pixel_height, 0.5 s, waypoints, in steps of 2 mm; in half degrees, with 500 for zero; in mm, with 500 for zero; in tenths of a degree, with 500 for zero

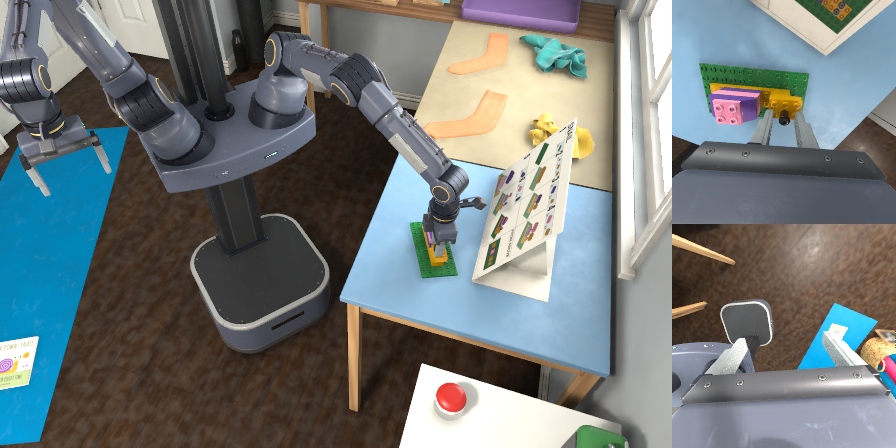R -541 704 748, 0 100 0, -86 0 -51, 110. L 233 1044 826, 0 100 0, 8 0 -100, 30. Base. Camera 1886, -2 75 66, 100 3 0

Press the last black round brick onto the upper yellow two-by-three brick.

R075176591500500500500 L438238435 B500500500
